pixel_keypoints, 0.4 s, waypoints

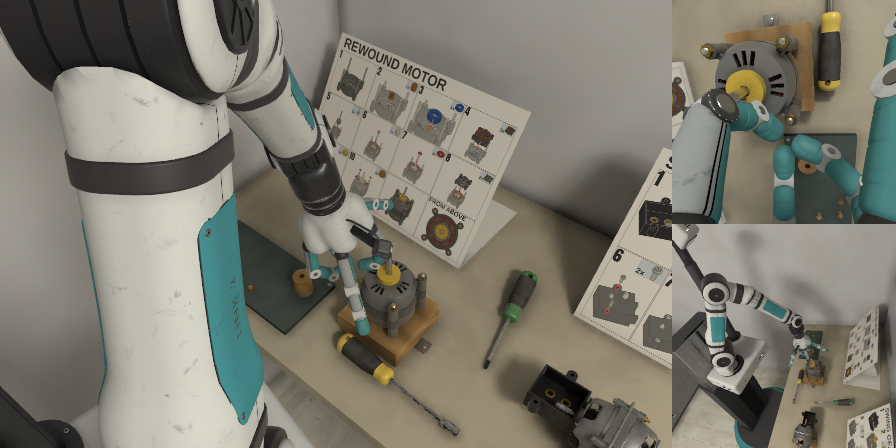R 29 66 847, 29 65 70, -94 4 35, 12, tips 0 -14 133, 109 -35 133, 9 11 133, -8 11 133, -113 -37 129. Base. Camera 817, -6 -69 -73

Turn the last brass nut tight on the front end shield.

R497511531530585528508584529t500499500i503499497m500500500r500500500l500500500 B500500500
